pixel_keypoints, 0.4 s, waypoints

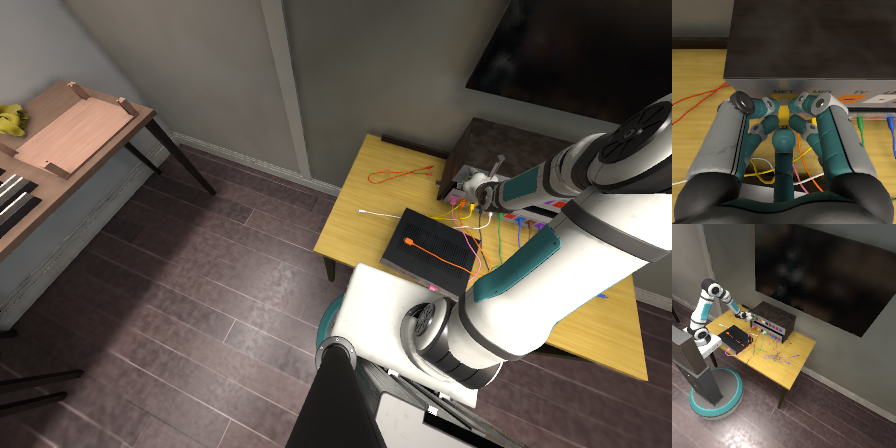R 495 -146 816, 26 -33 91, 34 91 23, 22, tips 0 -22 146, 22 -7 147, 9 9 144, 12 -17 93, -12 -5 145. Base. Camera 1637, 0 -42 -91

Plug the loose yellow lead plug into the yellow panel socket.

R648447500634433503635443500i501500500m489490491r500500501l514507491 B500500500
